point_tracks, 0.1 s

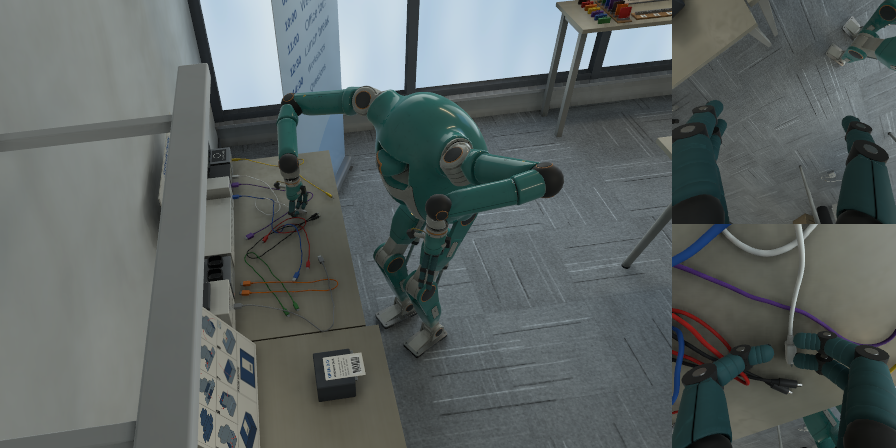R -141 -48 2318, 12 72 69, 34 -68 65, 19, tips 0 -19 129, 12 17 131, -12 17 130. L 284 128 1762, 4 73 68, 42 -63 65, 126, tips 0 75 145, 12 -74 147, -12 -74 147. Base. Camera 2312, -5 -73 -69
0: (293.0, 186.9, 2.236)
1: (296.3, 213.9, 2.306)
2: (300.1, 207.2, 2.331)
3: (0.000, -0.019, 0.129)
4: (0.012, 0.017, 0.131)
5: (-0.012, 0.017, 0.130)
10: (434.9, 237.3, 1.681)
11: (439.7, 250.2, 1.810)
12: (424.0, 284.2, 1.715)
13: (0.000, 0.075, 0.145)
14: (0.012, -0.074, 0.147)
15: (-0.012, -0.074, 0.147)
base: (0.000, 0.000, 0.000)

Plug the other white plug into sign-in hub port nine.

0: (293.4, 186.8, 2.240)
1: (296.6, 213.9, 2.309)
2: (300.5, 207.0, 2.335)
4: (0.012, 0.017, 0.130)
5: (-0.012, 0.018, 0.131)
10: (434.9, 237.4, 1.681)
11: (439.7, 250.3, 1.810)
12: (424.0, 284.3, 1.715)
